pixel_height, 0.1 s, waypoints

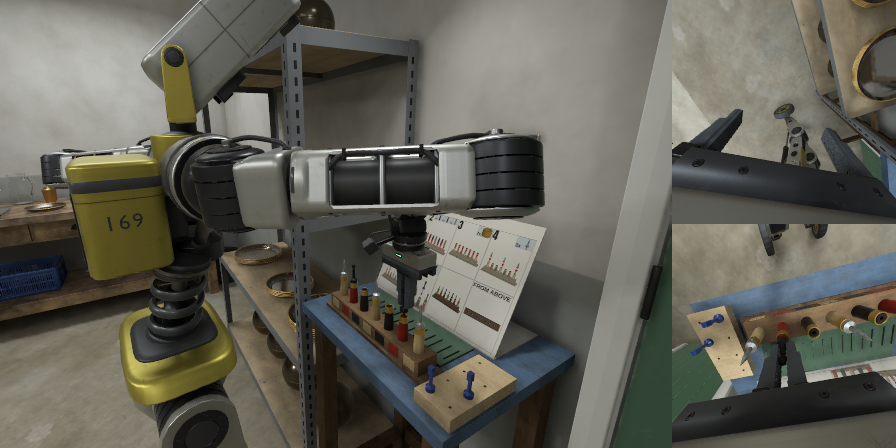R 142 352 636, 0 100 0, -51 0 86, 9. L -455 338 1020, 0 100 0, 100 0 -8, 110. Base. Camera 482, 0 28 96, 100 2 0

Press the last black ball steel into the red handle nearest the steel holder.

R404303122499501500491 L195239144501501500500 B500500500
